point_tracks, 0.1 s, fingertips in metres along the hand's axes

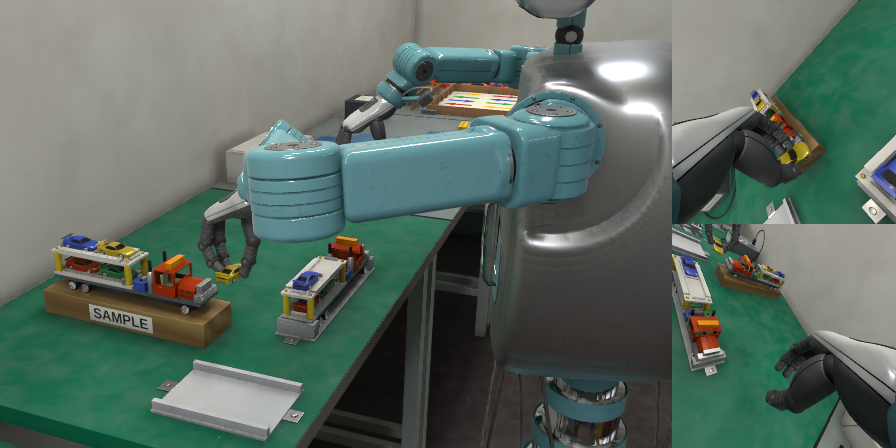R 50 -115 1476, -1 94 35, -99 5 -14, 31, tips 15 24 124, 23 70 126, 6 70 126. L -155 64 1127, -1 94 35, 89 17 -43, 21, tips 15 -28 124, 24 -64 126, 6 -64 126. Base. Camera 589, 1 -93 -36
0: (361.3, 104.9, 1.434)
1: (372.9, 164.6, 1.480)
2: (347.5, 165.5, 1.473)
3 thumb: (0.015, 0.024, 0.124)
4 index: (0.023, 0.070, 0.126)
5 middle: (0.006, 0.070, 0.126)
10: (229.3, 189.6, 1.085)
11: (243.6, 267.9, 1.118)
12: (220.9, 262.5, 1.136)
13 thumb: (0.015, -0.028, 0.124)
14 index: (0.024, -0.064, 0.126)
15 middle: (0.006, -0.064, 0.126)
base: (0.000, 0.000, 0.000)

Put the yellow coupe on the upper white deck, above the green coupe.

0: (361.3, 105.0, 1.434)
1: (372.9, 164.7, 1.480)
2: (347.5, 165.6, 1.473)
10: (268.6, 181.5, 1.125)
11: (277.8, 256.1, 1.163)
12: (263.0, 253.2, 1.173)
13 thumb: (0.016, -0.041, 0.121)
14 index: (0.023, -0.056, 0.124)
15 middle: (0.006, -0.058, 0.123)
